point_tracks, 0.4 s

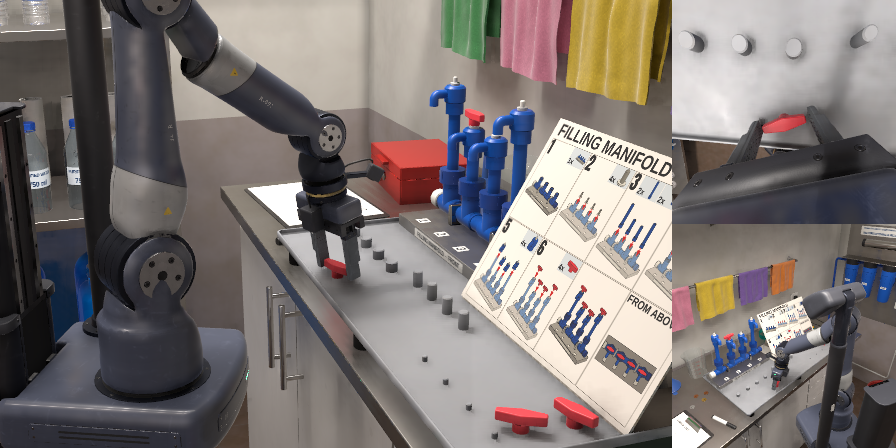R 3 65 1449, 14 90 41, 62 24 -74, 66. Base. Camera 580, -1 -95 -31
0: (325.9, 195.1, 1.400)
1: (320.3, 256.5, 1.481)
2: (354.2, 271.3, 1.417)
base: (0.000, 0.000, 0.000)

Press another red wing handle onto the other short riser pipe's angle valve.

0: (326.2, 194.2, 1.400)
1: (324.2, 257.2, 1.474)
2: (350.5, 268.7, 1.424)
